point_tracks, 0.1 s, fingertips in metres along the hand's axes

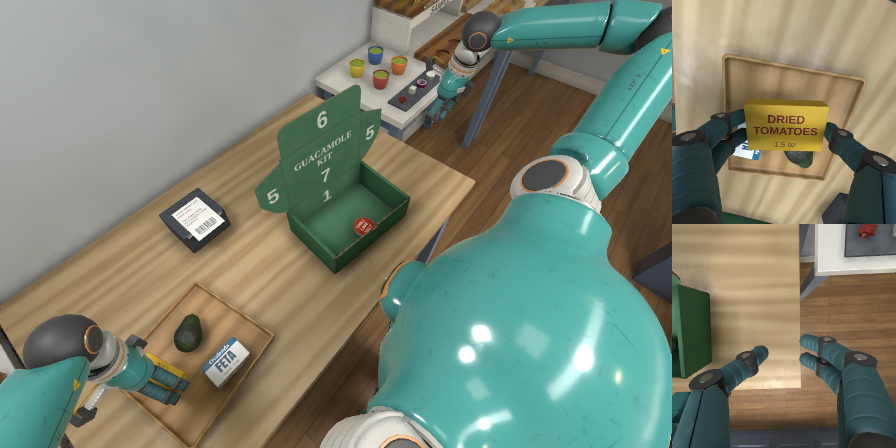R 259 -281 874, -13 44 89, 64 -64 42, 34, tips 0 -26 145, 12 25 146, -12 25 147. L -319 271 589, 1 55 84, -90 -36 24, 80, tips 0 51 145, 12 -47 147, -12 -46 147. Base. Camera 1564, -1 -56 -83
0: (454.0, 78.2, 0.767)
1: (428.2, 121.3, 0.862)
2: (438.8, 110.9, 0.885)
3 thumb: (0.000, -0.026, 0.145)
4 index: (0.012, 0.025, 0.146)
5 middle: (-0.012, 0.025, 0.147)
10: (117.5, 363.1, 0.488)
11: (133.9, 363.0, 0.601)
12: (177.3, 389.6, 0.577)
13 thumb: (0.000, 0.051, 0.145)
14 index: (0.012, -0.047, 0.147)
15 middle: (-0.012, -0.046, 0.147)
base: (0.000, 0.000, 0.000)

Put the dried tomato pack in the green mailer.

0: (454.0, 78.2, 0.768)
1: (428.1, 121.4, 0.863)
2: (438.8, 110.9, 0.885)
10: (150.5, 324.8, 0.510)
11: (164.0, 332.9, 0.622)
12: (198.9, 355.8, 0.599)
13 thumb: (0.000, 0.044, 0.145)
14 index: (0.012, -0.042, 0.147)
15 middle: (-0.012, -0.041, 0.147)
